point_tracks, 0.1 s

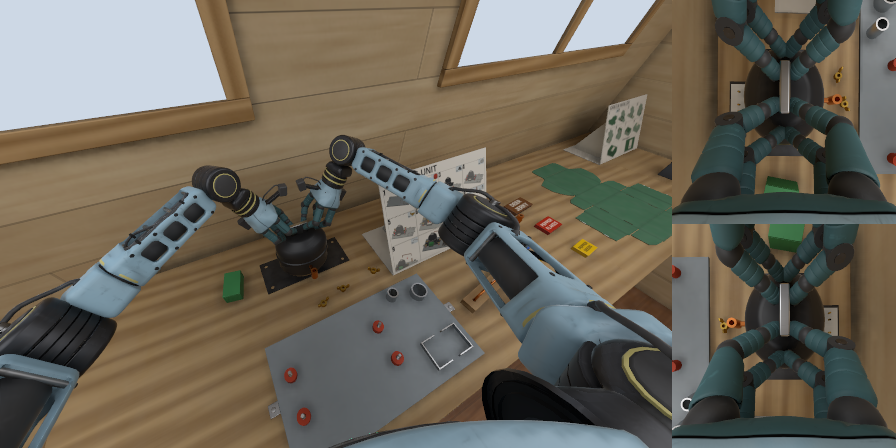R -69 0 624, -44 77 47, -45 -64 63, 3, tips 19 -8 130, 19 10 131, -19 5 130, -19 -4 130. L -133 22 603, 44 45 77, 45 64 -63, 3, tips 18 10 130, 19 -9 131, -19 -3 130, -19 6 130. Base. Camera 618, 0 -69 -72
0: (328.5, 186.7, 0.567)
1: (311.7, 225.7, 0.617)
2: (308.6, 220.5, 0.631)
3: (0.019, -0.008, 0.130)
4: (0.019, 0.010, 0.131)
5: (-0.019, 0.005, 0.130)
6: (-0.019, -0.004, 0.130)
10: (253.4, 208.8, 0.510)
11: (287.0, 234.0, 0.596)
12: (284.4, 228.4, 0.610)
13: (0.018, 0.010, 0.130)
14: (0.019, -0.009, 0.131)
15: (-0.019, -0.003, 0.130)
16: (-0.019, 0.006, 0.130)
base: (0.000, 0.000, 0.000)

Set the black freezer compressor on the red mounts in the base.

0: (328.9, 181.0, 0.556)
1: (311.2, 220.7, 0.605)
2: (308.4, 216.1, 0.618)
3: (0.019, 0.025, 0.106)
4: (0.019, -0.036, 0.088)
5: (-0.019, -0.037, 0.088)
6: (-0.019, 0.037, 0.089)
10: (251.0, 203.1, 0.498)
11: (285.8, 229.0, 0.585)
12: (283.4, 224.1, 0.597)
13: (0.019, -0.023, 0.106)
14: (0.019, 0.037, 0.087)
15: (-0.019, 0.039, 0.087)
16: (-0.019, -0.037, 0.088)
